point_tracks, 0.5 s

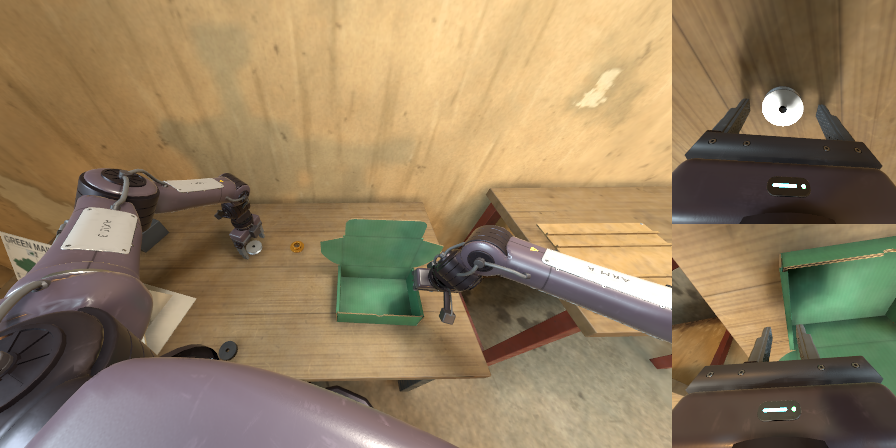R 253 181 643, 1 43 90, -100 -6 4, 34. L -314 81 855, 0 67 74, 34 -70 63, 96. Base. Head 20 48. Camera 712, 0 -67 -75
0: (440.3, 277.6, 0.534)
1: (432.7, 286.9, 0.642)
2: (413.5, 285.4, 0.644)
10: (243.4, 223.3, 0.766)
11: (261.2, 233.2, 0.892)
12: (243.8, 256.4, 0.818)
base: (0.000, 0.000, 0.000)
head: (0.348, 0.837)

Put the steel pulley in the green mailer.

0: (440.4, 277.6, 0.534)
1: (432.7, 286.9, 0.642)
2: (413.5, 285.5, 0.644)
10: (243.8, 224.2, 0.769)
11: (258.8, 237.6, 0.882)
12: (247.5, 252.8, 0.834)
